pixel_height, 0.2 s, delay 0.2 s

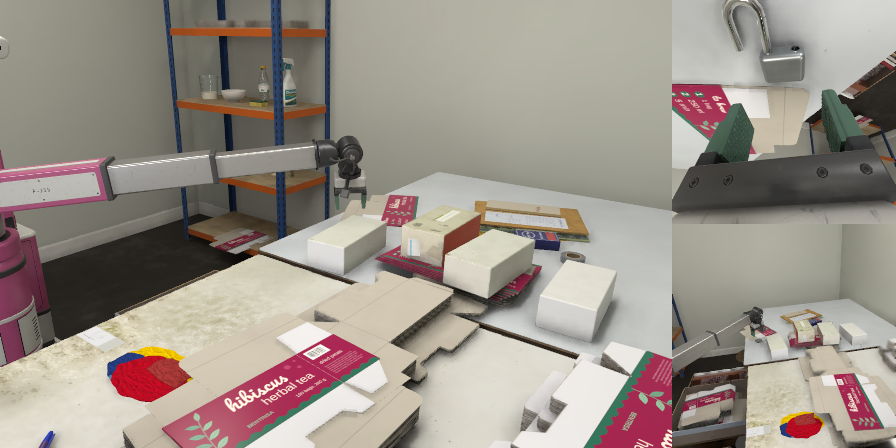R 50 498 1584, 4 97 26, -100 5 -1, 71. Camera 581, 0 34 94, 100 -1 0

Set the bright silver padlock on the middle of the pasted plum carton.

R349209064510511504500
